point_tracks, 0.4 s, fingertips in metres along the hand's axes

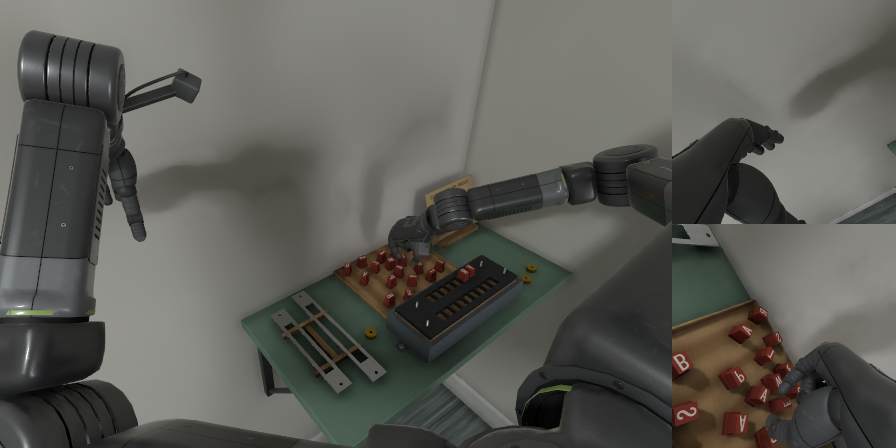R 173 82 1014, 16 68 71, -82 -31 48, 14, tips 15 27 124, 15 68 125, 6 43 73, -10 39 65, -21 39 59. L -279 -16 548, 0 83 56, 61 44 -66, 96, tips 15 12 123, 21 -106 124, 4 -106 125, -13 -107 122, -28 -104 102. Base. Camera 704, 0 -83 -56
0: (403.4, 222.9, 0.928)
1: (411.5, 258.7, 1.006)
2: (399.2, 253.9, 1.022)
3 thumb: (0.015, 0.027, 0.124)
4 index: (0.015, 0.068, 0.125)
5 middle: (0.006, 0.043, 0.073)
6 ring: (-0.010, 0.039, 0.065)
7 little: (-0.021, 0.039, 0.059)
10: (95.1, 123.6, 0.481)
11: (137.5, 230.6, 0.510)
12: (113.4, 193.6, 0.586)
13 thumb: (0.015, 0.012, 0.123)
14 index: (0.021, -0.106, 0.124)
15 middle: (0.004, -0.106, 0.125)
16 ring: (-0.013, -0.107, 0.122)
17 little: (-0.028, -0.104, 0.102)
base: (0.000, 0.000, 0.000)

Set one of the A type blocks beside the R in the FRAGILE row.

0: (396.9, 227.0, 0.941)
1: (404.9, 261.6, 1.020)
2: (392.5, 257.1, 1.035)
4 index: (0.015, 0.067, 0.125)
5 middle: (0.006, 0.043, 0.074)
6 ring: (-0.010, 0.040, 0.066)
10: (94.8, 123.6, 0.480)
11: (137.5, 230.8, 0.509)
12: (113.3, 193.7, 0.585)
